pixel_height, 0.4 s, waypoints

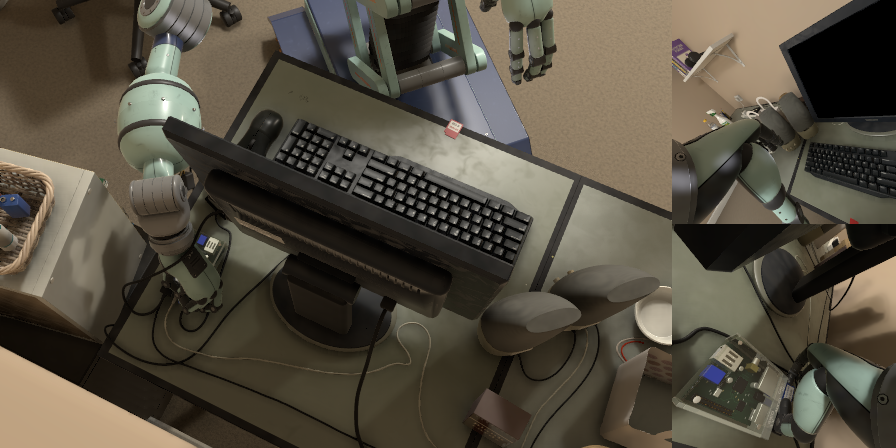R -260 1227 335, -42 88 -24, 78 21 -59, 8, tips 14 31 105, 18 63 108, 6 45 63, -10 43 56. L 209 909 605, 0 100 0, -33 0 94, 96, tips 15 12 123, 21 -106 124, 4 -106 125, -13 -107 122. Camera 1240, -2 94 35, 100 2 0

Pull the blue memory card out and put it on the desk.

R185302010487488503492t504504498i501493497m500500500r500500500 L503039330
